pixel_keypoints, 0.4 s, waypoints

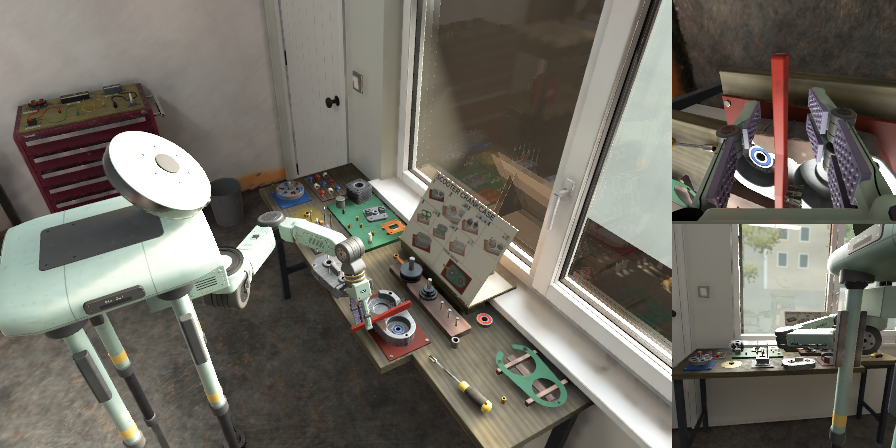R 90 308 1490, 20 93 30, -39 -20 90, 45. Base. Camera 1209, -4 -80 -60

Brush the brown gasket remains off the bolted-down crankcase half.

R532601477536648509529633494 B500500500
